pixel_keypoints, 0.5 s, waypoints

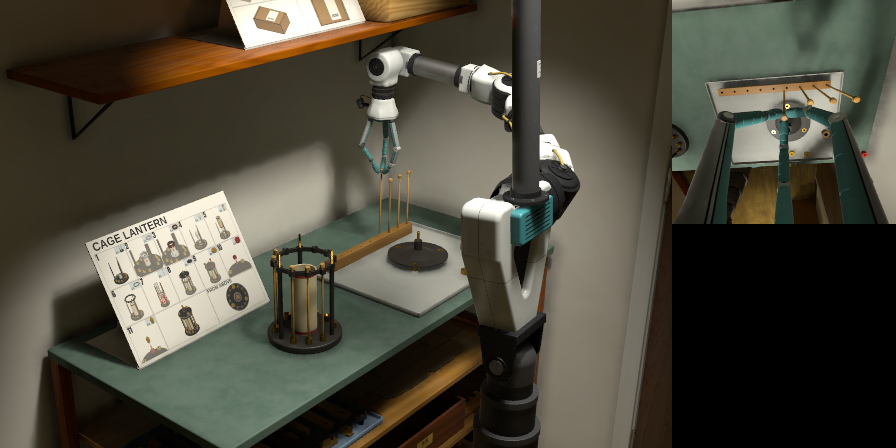R 123 -150 2612, 0 92 39, 97 -10 24, 7, tips 0 -8 198, 8 5 199, -10 6 199. Base. Camera 1108, 0 -92 -38

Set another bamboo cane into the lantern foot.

R542371417538440419545438418t500512496i485490493m515491493 B500500500
